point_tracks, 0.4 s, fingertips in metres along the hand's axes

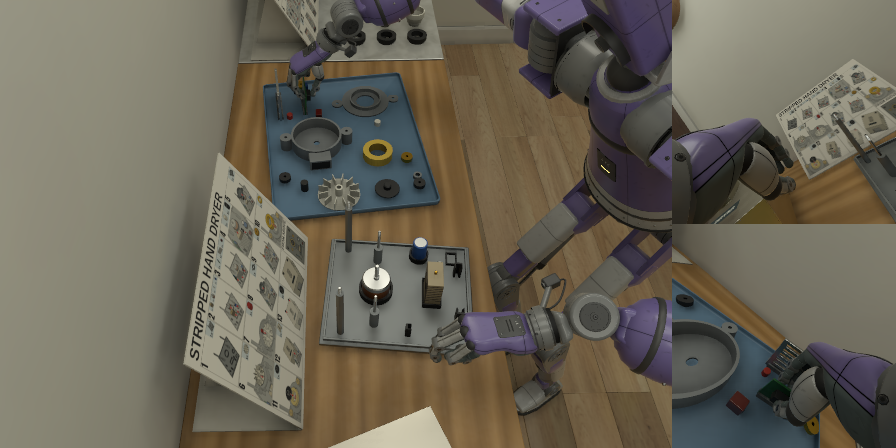R -74 -338 1527, 1 63 78, -99 11 -8, 11, tips 15 34 123, 24 60 125, 6 60 124, -10 40 60. L 171 203 933, -56 57 60, 82 29 49, 12, tips 15 -33 125, 23 -60 126, 6 -61 125, -10 -40 66. Base. Camera 1027, -1 -63 -78
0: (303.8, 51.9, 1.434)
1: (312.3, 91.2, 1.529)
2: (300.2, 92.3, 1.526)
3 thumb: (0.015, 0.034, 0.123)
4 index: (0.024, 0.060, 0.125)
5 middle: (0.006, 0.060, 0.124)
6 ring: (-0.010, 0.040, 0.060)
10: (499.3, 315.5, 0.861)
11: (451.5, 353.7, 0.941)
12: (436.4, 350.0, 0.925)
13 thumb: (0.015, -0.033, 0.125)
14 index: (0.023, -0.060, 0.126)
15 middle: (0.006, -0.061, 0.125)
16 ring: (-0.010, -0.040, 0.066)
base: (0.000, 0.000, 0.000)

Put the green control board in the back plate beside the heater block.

0: (303.4, 47.0, 1.423)
1: (309.9, 87.0, 1.517)
2: (302.1, 87.7, 1.516)
3 thumb: (0.016, 0.047, 0.119)
4 index: (0.023, 0.053, 0.123)
5 middle: (0.005, 0.054, 0.122)
6 ring: (-0.010, 0.041, 0.057)
10: (499.4, 315.7, 0.860)
11: (451.5, 353.9, 0.941)
12: (436.4, 350.2, 0.925)
13 thumb: (0.015, -0.033, 0.124)
14 index: (0.023, -0.060, 0.125)
